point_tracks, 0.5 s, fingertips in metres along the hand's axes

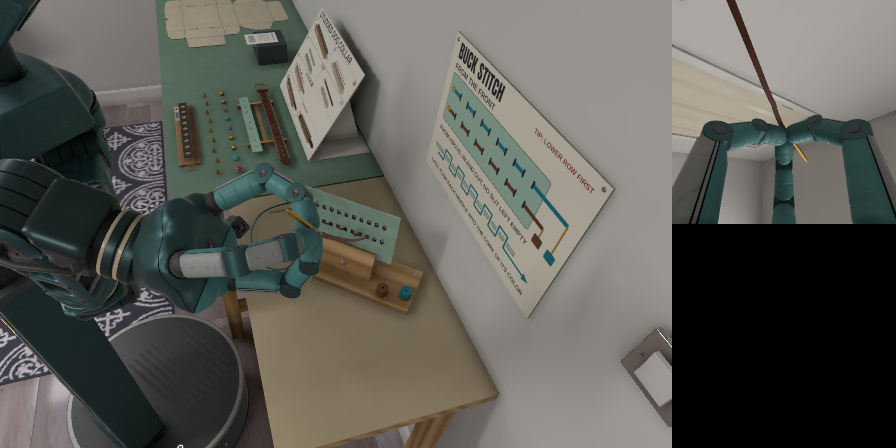R -14 8 348, 94 -13 -31, -31 -72 -63, 0, tips 0 -6 137, 9 5 137, -6 4 138. Base. Camera 889, 4 -67 -74
0: (182.6, 251.7, 0.385)
1: (321.3, 242.5, 0.354)
2: (312.6, 223.8, 0.342)
3 thumb: (0.000, -0.006, 0.137)
4 index: (0.009, 0.005, 0.137)
5 middle: (-0.006, 0.004, 0.138)
base: (0.000, 0.000, 0.000)

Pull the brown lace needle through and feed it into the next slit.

0: (150.6, 251.3, 0.344)
1: (302.8, 240.5, 0.310)
2: (291.7, 218.1, 0.298)
3 thumb: (0.000, 0.005, 0.129)
4 index: (-0.004, -0.002, 0.126)
5 middle: (0.008, -0.005, 0.126)
